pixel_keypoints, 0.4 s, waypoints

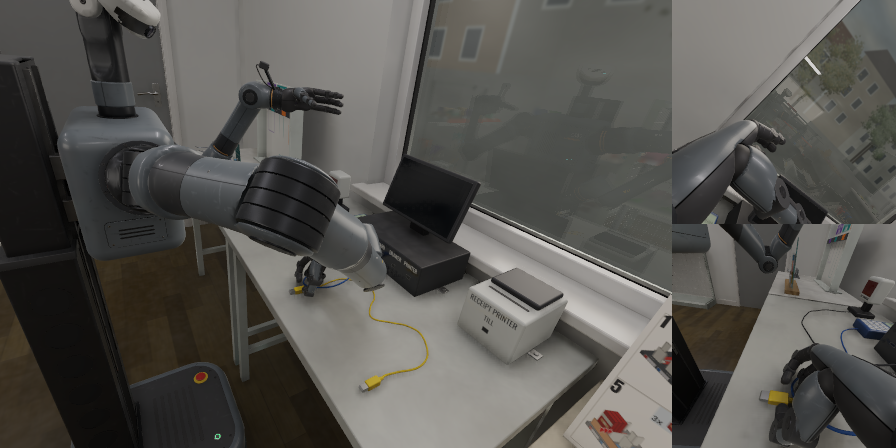R -83 157 807, -48 84 23, -26 -39 89, 15, tips 17 25 107, 26 68 109, 6 44 75, -13 40 67. L -28 -350 938, 78 41 -47, -62 35 -71, 96, tips 17 13 122, 29 -106 123, 6 -107 125, -18 -107 121. Base. Camera 1316, 9 -89 -44

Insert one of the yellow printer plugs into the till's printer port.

R488542507466608503463594511t500500501i500500500m500500500r500500500 L459303500
